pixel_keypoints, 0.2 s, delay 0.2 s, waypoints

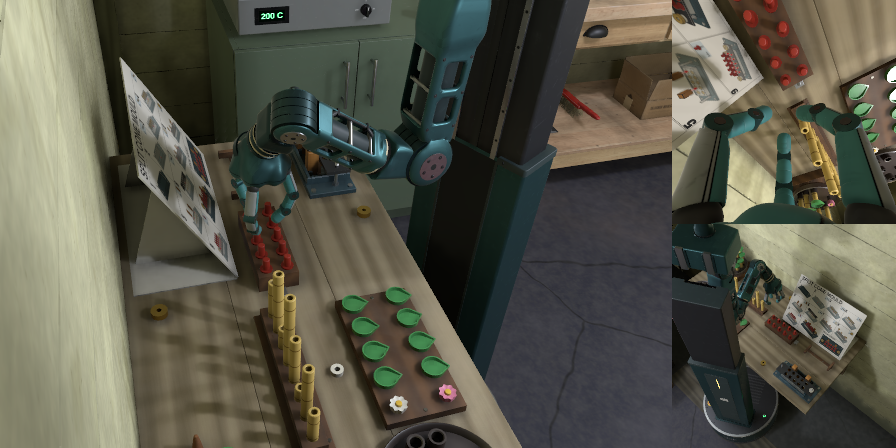R -128 -12 1163, -7 76 65, 73 48 -48, 35, tips 0 -25 152, 22 13 153, -23 13 152. Base. Camera 1741, 6 -77 -64

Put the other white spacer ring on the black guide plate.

R466456403441543397477562407t500500500i500500500m500500500 B500500500
